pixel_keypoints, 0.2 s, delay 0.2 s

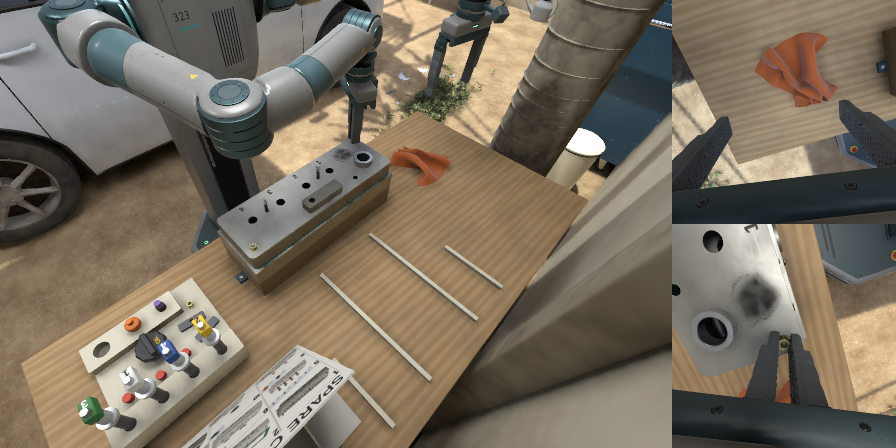R 49 -237 849, -1 61 80, -29 -76 58, 12. L 309 -383 860, -1 61 79, -83 43 -35, 128. Base. Camera 1482, 1 -61 -79

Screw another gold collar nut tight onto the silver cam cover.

R520309506518374509516367501 L625220500 B500500500
